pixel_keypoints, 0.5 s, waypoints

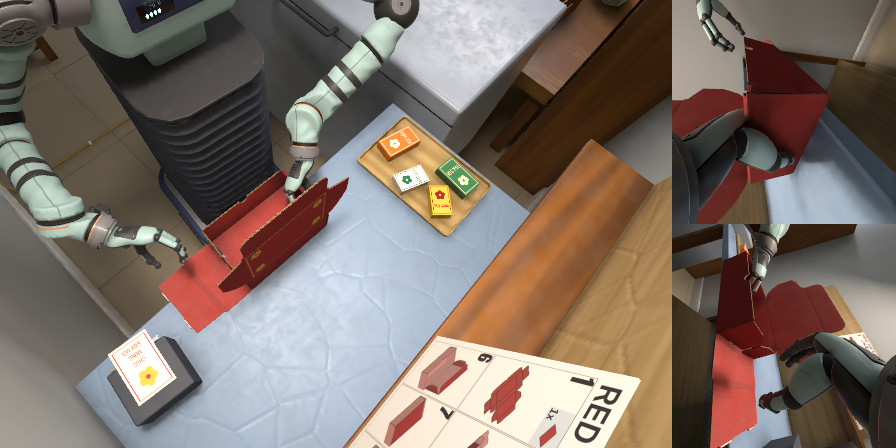R -338 73 815, 40 69 60, 92 -28 -28, 52, tips 12 7 105, 18 71 105, 4 71 105. L -68 -47 960, 38 68 62, 61 -69 39, 3, tips 8 -33 104, 16 -48 104, 4 -50 103. Base. Camera 903, 9 -36 -93

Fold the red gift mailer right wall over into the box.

R304520593327580584356568584t500500500i500500500m500499500 L448415513474469507470476510t508469483i501516492m500504498 B500500500
